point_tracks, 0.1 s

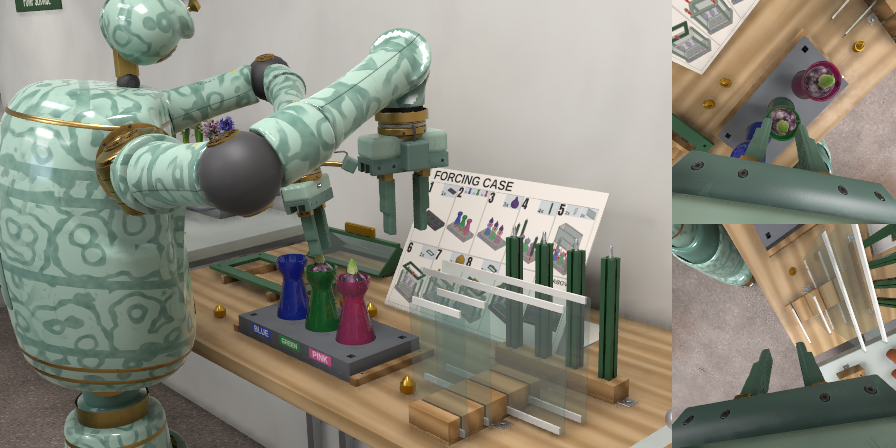R 93 -2 1161, 5 97 24, 92 -14 36, 34. L -29 38 1546, 21 96 18, -36 24 -90, 34. Base. Camera 600, -5 -97 -24
0: (401.2, 132.4, 1.132)
1: (385.9, 224.4, 1.151)
2: (422.2, 218.8, 1.171)
10: (304.2, 179.3, 1.525)
11: (313.2, 248.7, 1.522)
12: (324.4, 240.7, 1.570)
base: (0.000, 0.000, 0.000)

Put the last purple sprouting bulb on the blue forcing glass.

0: (401.0, 132.3, 1.132)
1: (385.7, 224.3, 1.151)
2: (422.0, 218.7, 1.171)
10: (303.0, 153.6, 1.514)
11: (312.1, 223.5, 1.510)
12: (323.4, 216.2, 1.559)
